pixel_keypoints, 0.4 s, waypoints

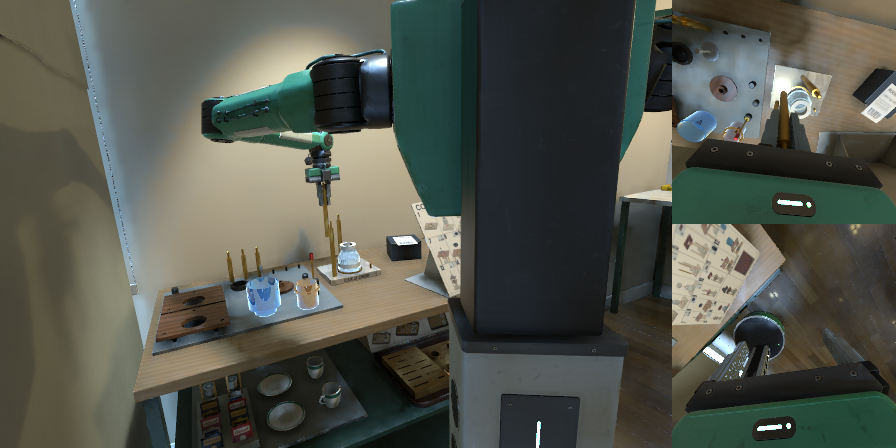R 688 -273 924, 7 97 22, 98 -4 -17, 110. L -40 -77 1220, 7 97 22, 92 -15 36, 15. Base. Camera 461, -7 -97 -22

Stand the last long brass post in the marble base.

R761273500730348500784342500 L516409486521461484516462488 B500500500
